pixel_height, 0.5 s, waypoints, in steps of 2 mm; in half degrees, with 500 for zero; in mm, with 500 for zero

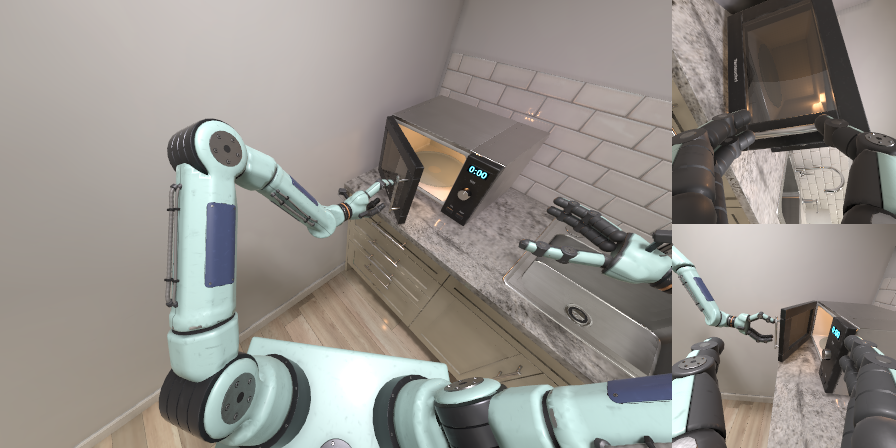R 491 397 338, -63 14 76, 77 -1 64, 152, tips 0 -92 177, 15 90 178, -15 90 178. L 174 549 618, 79 14 60, 21 -98 -5, 82, tips 0 53 177, 15 -51 178, -15 -51 178. Camera 1619, 0 76 65, 100 0 0

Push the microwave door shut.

R546224611 L414193535497498484499t500500500i500500500m500500500
